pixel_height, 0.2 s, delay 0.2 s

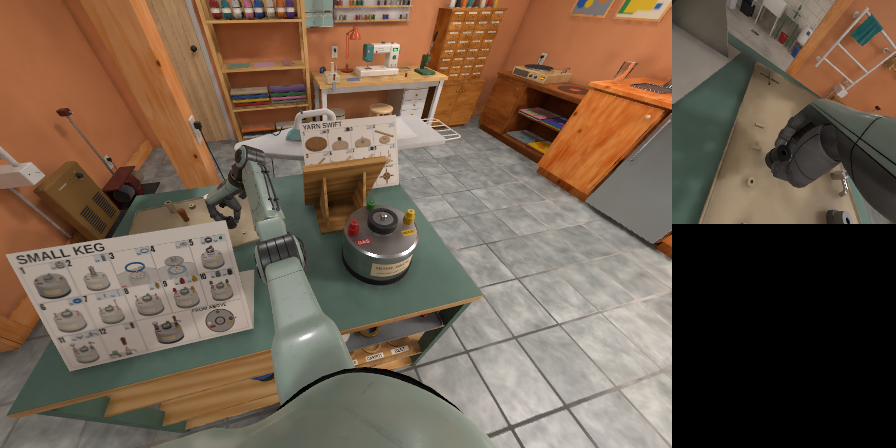R -384 575 597, -3 100 0, -100 -3 -4, 20, tips 19 35 148, 31 75 150, 8 74 150, -13 50 69. Base. Head 21 45. Camera 637, 0 71 71, 100 0 0

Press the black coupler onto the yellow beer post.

R229197146500508500485t502512497i499493498m500494498r500500499 B500500500
